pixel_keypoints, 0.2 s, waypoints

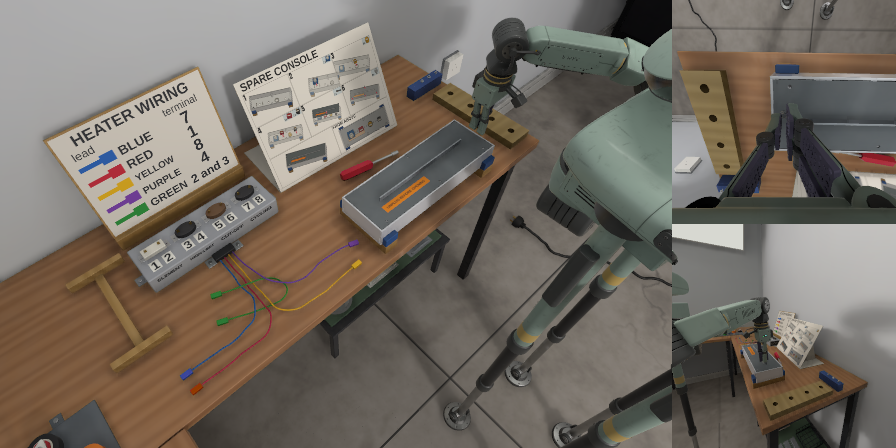R 372 -258 1188, 0 55 84, -75 56 -36, 5. Base. Camera 960, -2 -59 -81

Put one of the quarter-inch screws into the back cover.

R658309499647362496645368497 B500500500
